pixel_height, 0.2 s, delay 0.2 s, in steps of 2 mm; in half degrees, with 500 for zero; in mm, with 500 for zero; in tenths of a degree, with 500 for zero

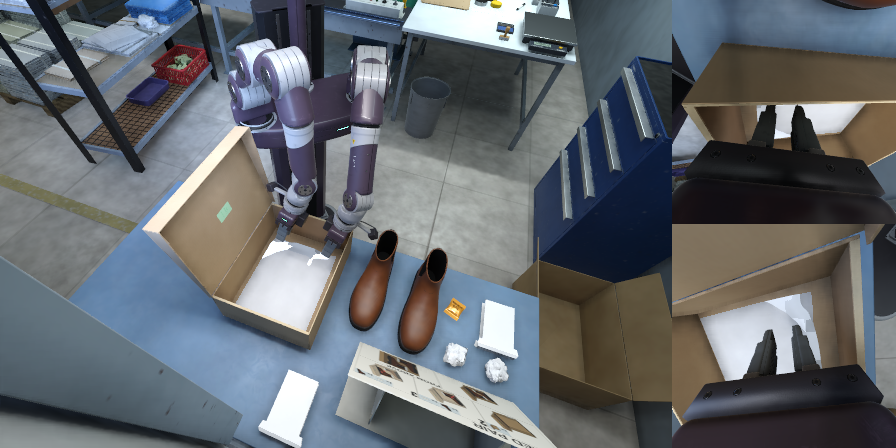R -133 842 581, -32 94 -11, 38 23 90, 25. L 8 846 529, -32 94 -9, -39 -22 -90, 25. Base. Camera 1727, 3 80 59, 100 -4 0

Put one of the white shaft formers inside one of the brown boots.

R283232443 L328248441500500500500 B500500500
